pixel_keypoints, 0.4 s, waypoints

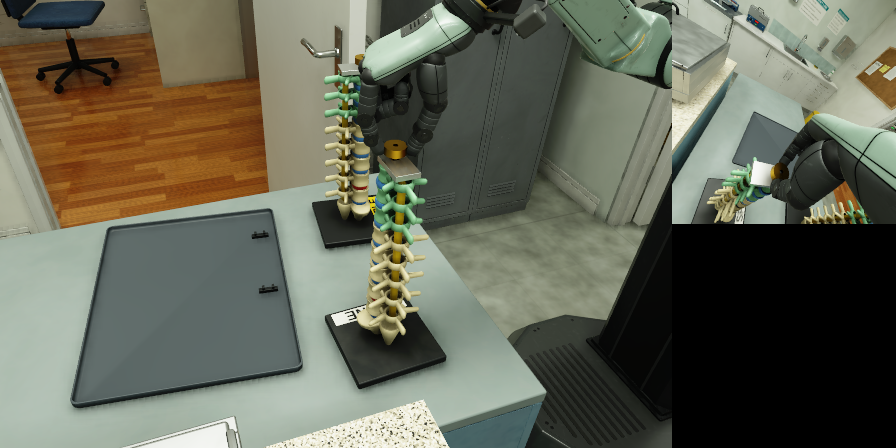R 75 -102 673, 0 80 60, -100 -4 5, 11, tips 19 35 148, 21 77 150, 9 54 76, -13 52 67. Base. Camera 686, 0 -80 -60

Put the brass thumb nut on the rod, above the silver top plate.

R566234498565380492552373506t502514496i503484495m500500500r500500500
